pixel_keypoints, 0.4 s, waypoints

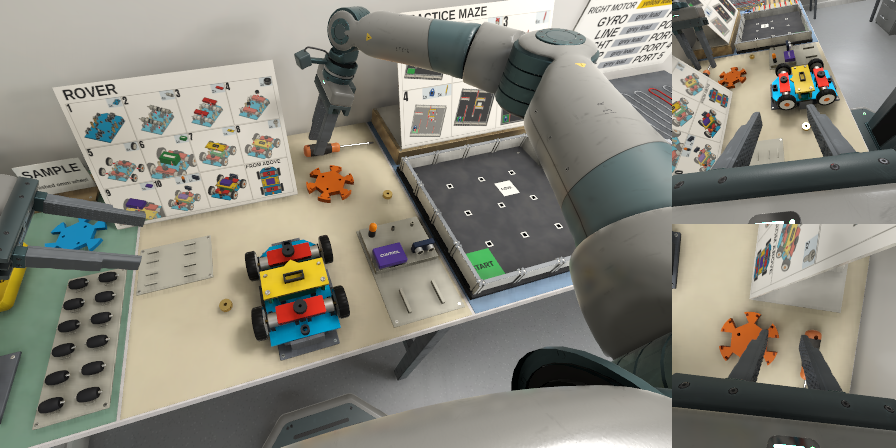R -47 -201 774, -29 63 72, -26 -77 58, 48. L -304 23 471, 79 17 59, 27 77 -58, 70. Base. Camera 588, 0 -60 -80

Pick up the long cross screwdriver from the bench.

R494310500 L188503499 B558484500
